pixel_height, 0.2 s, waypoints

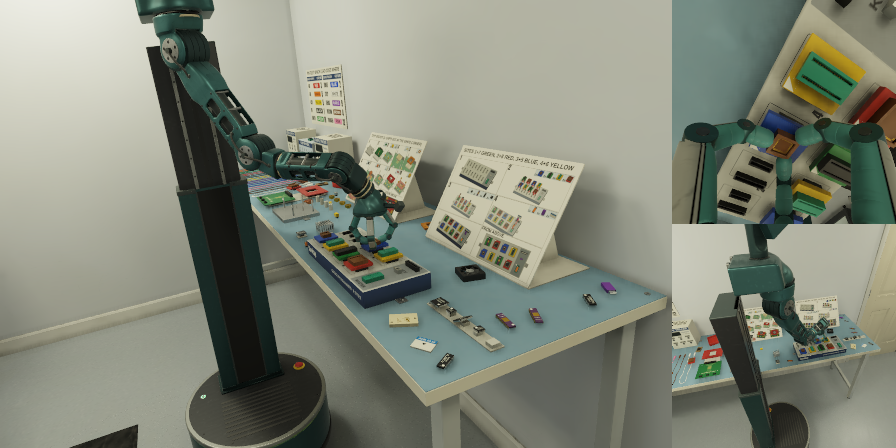R 55 452 1114, 2 100 -2, -92 1 -38, 28, tips 0 -21 131, 20 11 134, -20 12 134. Base. Camera 509, -4 32 95, 99 11 0

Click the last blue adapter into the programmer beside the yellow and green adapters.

R374252037500500503485t500499503i497498501m505498500 B500500500
